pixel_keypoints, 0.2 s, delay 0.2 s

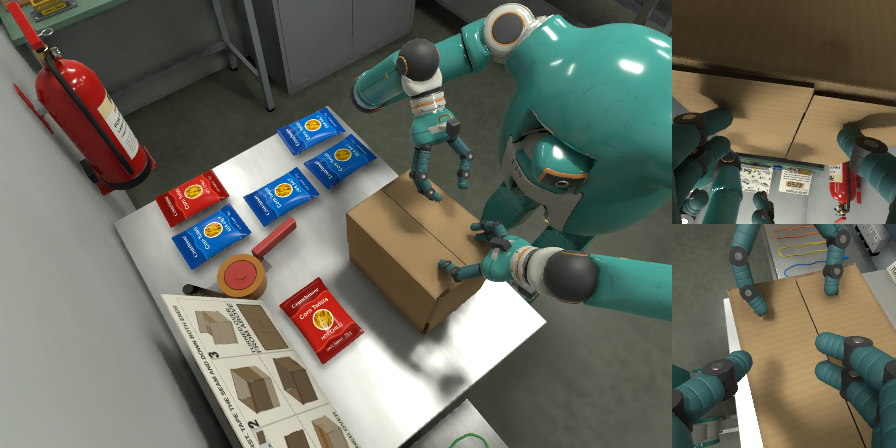R 210 -69 847, 29 92 28, -91 35 -22, 45, tips 0 -32 145, 12 30 147, -12 30 147. L 237 45 842, -39 -12 91, -74 62 -24, 76, tips 0 48 146, 12 -44 147, -12 -47 147. Base. Camera 987, -4 -52 -86

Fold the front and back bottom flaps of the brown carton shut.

R561318525576401563556419532t500500500i500500500m500500500 L669557512604567511643512513t500508500i500491501m500500500
